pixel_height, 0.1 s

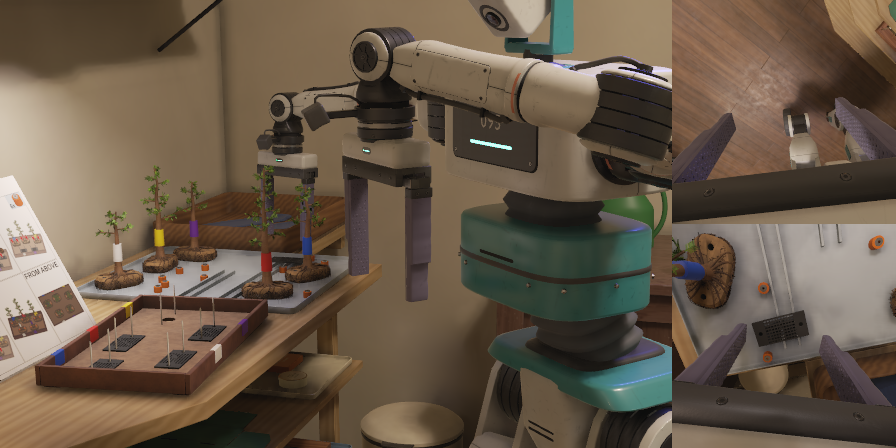R -113 485 2285, -4 100 -4, -77 0 64, 93. L 53 328 1277, 0 100 0, -45 0 89, 128. Base. Camera 559, 0 20 98, 100 2 0

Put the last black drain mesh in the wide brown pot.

R287231074502484499500 L385276231 B500500500
